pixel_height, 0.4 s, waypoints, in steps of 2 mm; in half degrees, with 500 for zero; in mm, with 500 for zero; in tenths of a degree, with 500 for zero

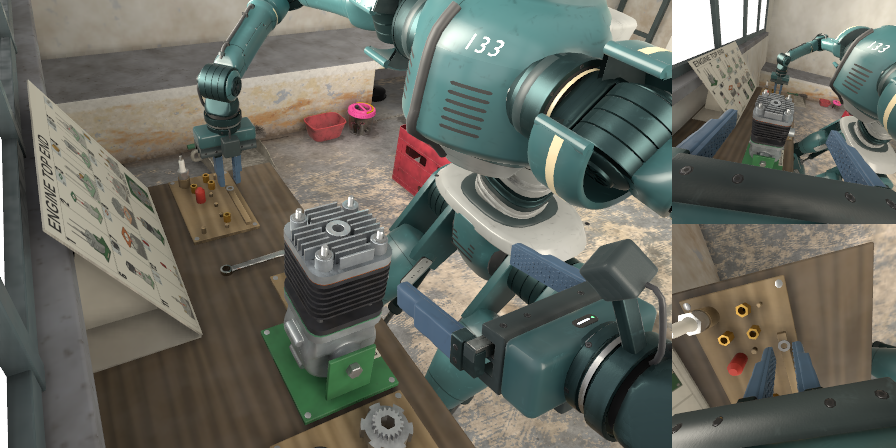R -182 602 872, 1 100 2, 89 -2 45, 22. L 131 293 298, -44 26 86, 89 0 46, 110. Base. Camera 1366, 4 63 78, 100 -6 0

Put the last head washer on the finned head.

R229184374 L469277536 B500500500
